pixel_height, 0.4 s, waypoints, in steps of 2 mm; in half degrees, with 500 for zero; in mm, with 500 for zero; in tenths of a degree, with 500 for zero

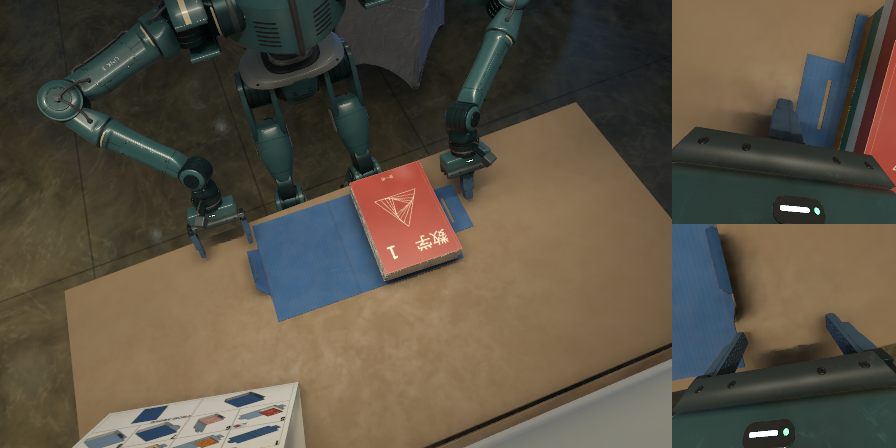R -371 1056 498, 11 89 -44, -95 -4 -31, 109. L 234 1058 617, 14 89 -43, -95 0 -30, 0. Base. Camera 1878, -8 89 46, 100 9 0

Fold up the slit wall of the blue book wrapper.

R226246407500500500501 L466194406500500500501 B500500500
